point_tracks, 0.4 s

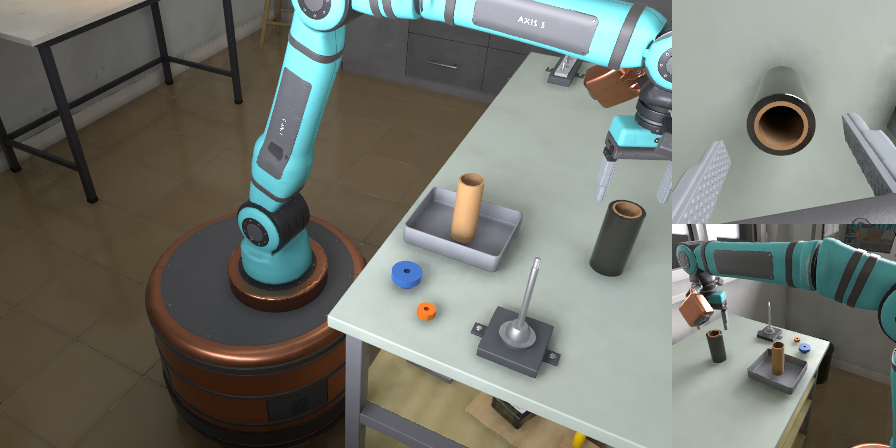R 454 -48 917, 0 78 62, -100 -4 5, 83. Camera 686, -1 -78 -62
0: (657.3, 122.3, 0.842)
1: (665.4, 192.8, 0.915)
2: (597.0, 190.5, 0.919)

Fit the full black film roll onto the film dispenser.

0: (650.9, 144.5, 0.863)
1: (659.3, 211.6, 0.936)
2: (592.5, 209.3, 0.941)
